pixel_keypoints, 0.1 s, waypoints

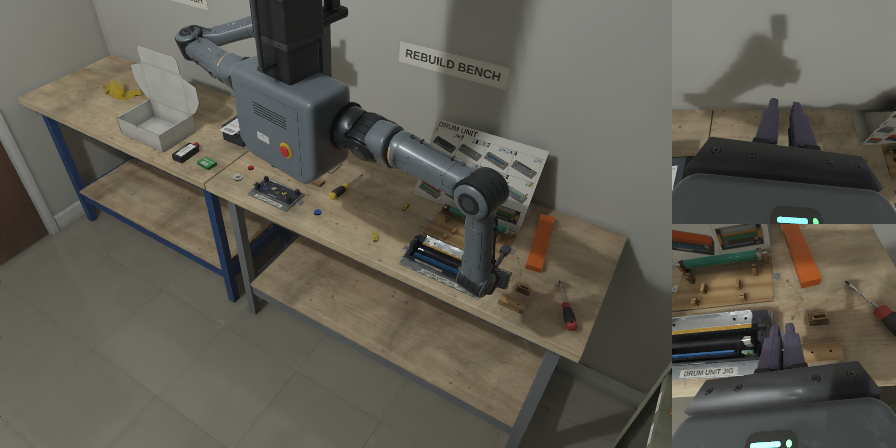R 498 151 1627, 44 0 90, 86 29 -42, 8. L -58 -632 2025, 54 10 84, 73 46 -51, 18. Base. Camera 1316, -2 -74 -67

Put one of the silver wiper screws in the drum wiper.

R642568526649551520654555523 L466235500488254500480250500 B500500500
